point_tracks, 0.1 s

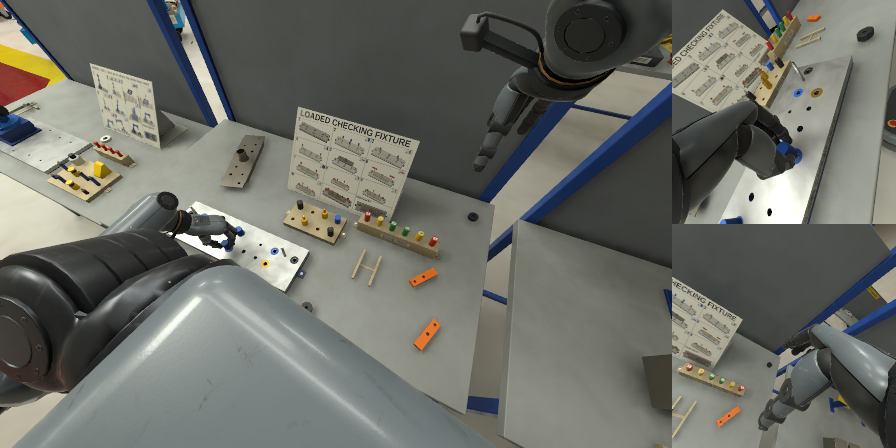R 242 -130 374, 0 55 83, 55 -69 46, 96, tips 17 -13 122, 29 106 123, 6 107 125, -18 107 121. L -350 62 756, 0 55 84, -91 35 -23, 13, tips 16 -32 123, 25 -62 125, 6 -62 124, -13 -42 57. Base. Camera 728, 0 -55 -83
0: (548.0, 50.9, 0.274)
1: (480.7, 161.0, 0.348)
2: (500.1, 120.8, 0.401)
3: (0.017, -0.013, 0.122)
4: (0.029, 0.106, 0.123)
5: (0.006, 0.107, 0.125)
6: (-0.018, 0.107, 0.121)
10: (206.6, 221.4, 0.656)
11: (218.1, 244.6, 0.752)
12: (228.9, 240.7, 0.760)
13: (0.016, -0.032, 0.123)
14: (0.025, -0.062, 0.125)
15: (0.006, -0.062, 0.124)
16: (-0.013, -0.042, 0.057)
base: (0.000, 0.000, 0.000)

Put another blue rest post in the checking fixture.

0: (548.1, 51.0, 0.274)
1: (480.8, 161.0, 0.348)
2: (500.1, 120.8, 0.401)
10: (207.6, 222.4, 0.660)
11: (221.0, 244.5, 0.758)
12: (227.6, 242.1, 0.763)
13: (0.018, -0.048, 0.118)
14: (0.024, -0.054, 0.122)
15: (0.006, -0.055, 0.121)
16: (-0.013, -0.041, 0.057)
